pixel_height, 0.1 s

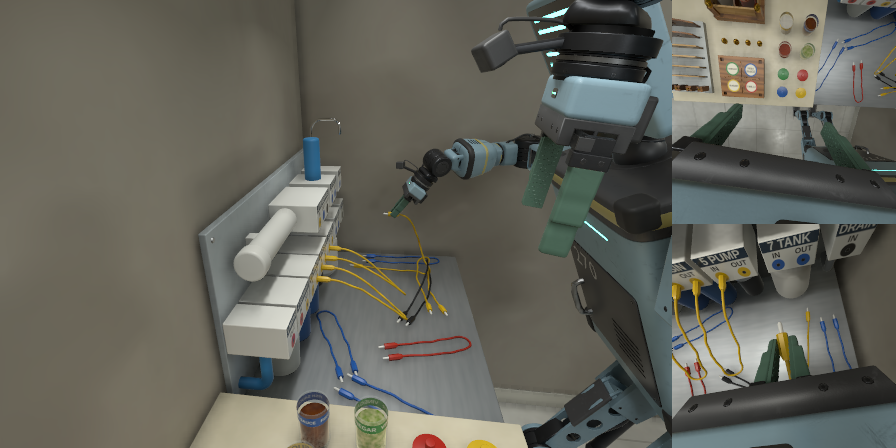R 180 441 1163, -61 79 5, 9 0 100, 14. L 193 132 332, -13 99 4, 32 0 95, 110. Base. Camera 693, -1 38 93, 100 3 0

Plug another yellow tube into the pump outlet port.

R394198296500502503486 L543214561 B500500500
